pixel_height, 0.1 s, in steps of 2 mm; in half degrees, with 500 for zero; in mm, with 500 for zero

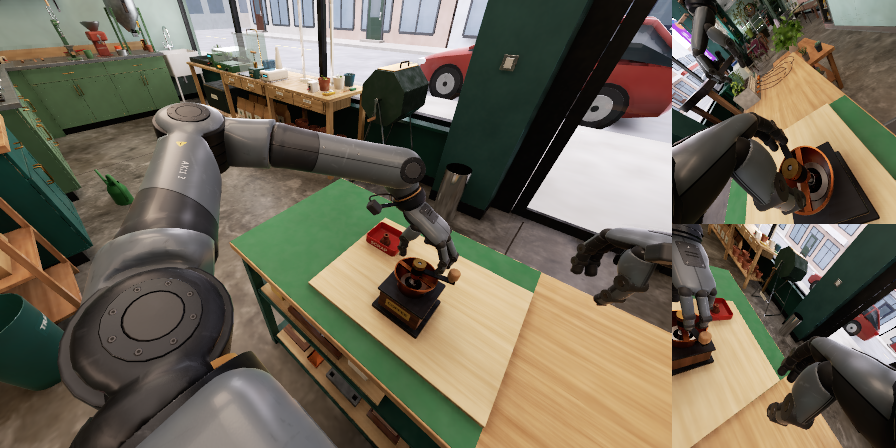R 415 333 241, 1 100 -1, 26 1 97, 42, tips 17 18 124, 26 75 125, 6 76 125, -13 40 67. L 197 438 379, 1 100 0, -83 1 56, 70, tips 17 -4 123, 28 -90 125, 6 -90 124, -13 -40 66. Camera 1469, 0 66 75, 100 0 0

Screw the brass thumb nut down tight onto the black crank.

R593281568500500500501t500500500i500500500m500500500r500500500 L417248530501494500501t500500500i500499500m500501500r500500500
